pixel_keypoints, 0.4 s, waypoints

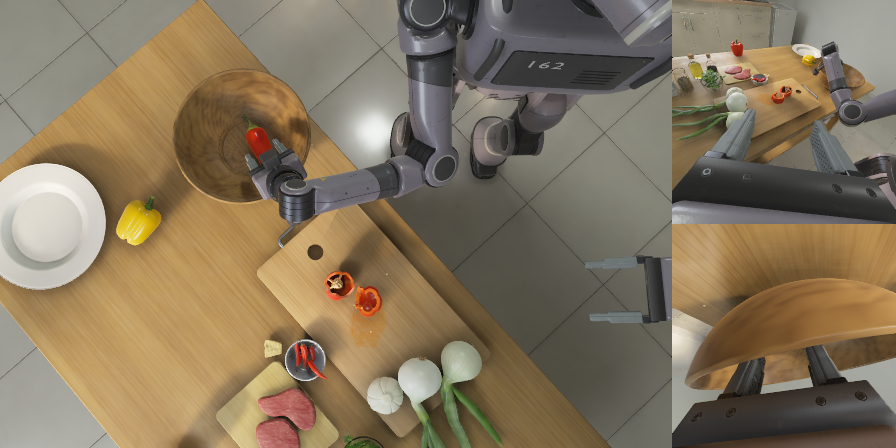R -145 -142 1168, -37 -49 79, -86 50 -9, 52. L 416 107 917, -91 8 41, -4 -99 11, 72. Camera 1236, 0 -11 -99

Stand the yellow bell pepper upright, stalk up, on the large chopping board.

R443427443453374456401412449
